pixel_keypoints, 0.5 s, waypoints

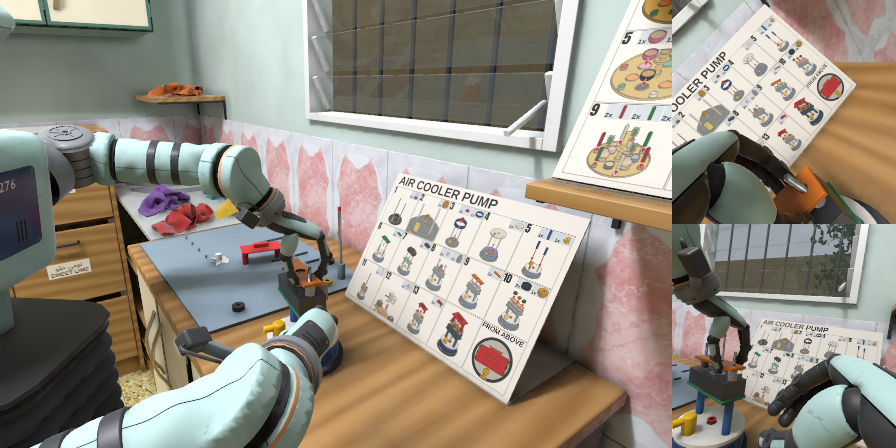R -45 142 522, -24 40 88, 69 -57 44, 12, tips 13 27 105, 18 51 106, 4 52 105. L -46 83 687, 5 96 26, -91 15 -38, 25, tips 13 -21 104, 17 -58 105, 4 -58 105. Base. Camera 464, -1 -95 -32

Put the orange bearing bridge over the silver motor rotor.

R482643501450689498473657502t500499500i500500500m499499500 L464469498461582502479577494t501485496i500511497m500506498
